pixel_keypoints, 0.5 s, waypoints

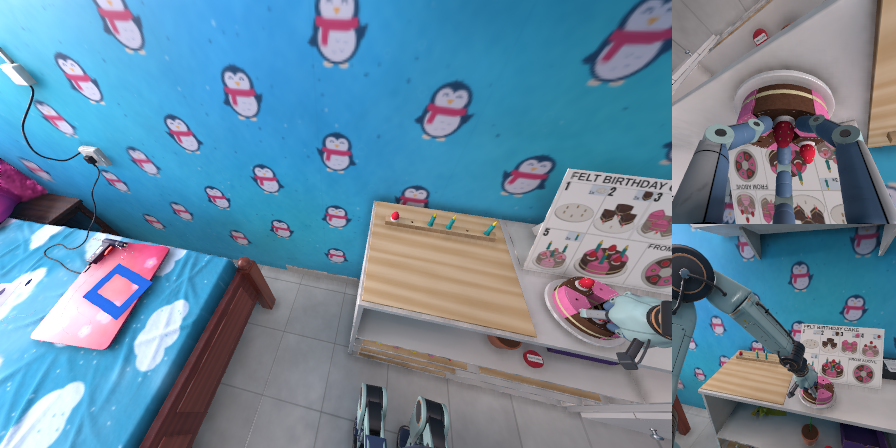R 624 213 519, 33 30 89, -36 -84 41, 32, tips 0 -24 147, 21 12 147, -21 12 147. Base. Camera 615, 0 -64 -77

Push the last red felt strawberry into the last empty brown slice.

R824638469784651472762612478t500497500i502500500m499501500 B500500500
